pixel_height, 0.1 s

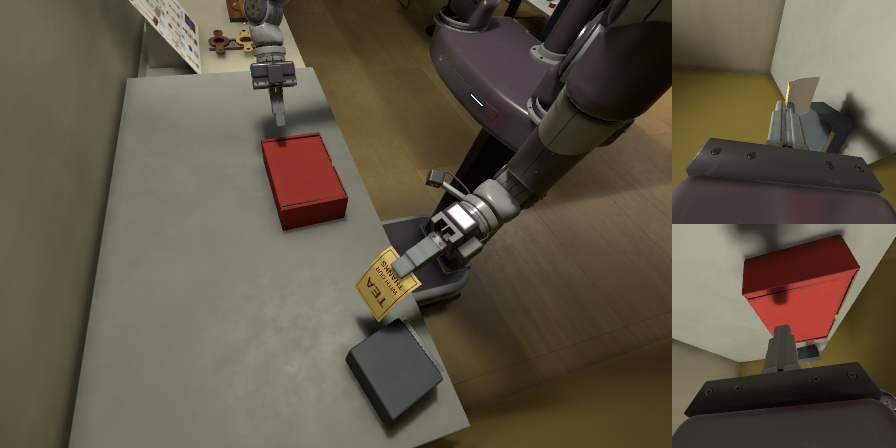R -92 468 622, 16 82 -55, 96 0 29, 0. L 142 424 222, -78 42 -46, 36 91 21, 0. Base. Camera 615, 7 81 58, 100 -9 0

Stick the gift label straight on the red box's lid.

R279120147 L385243192498502503500
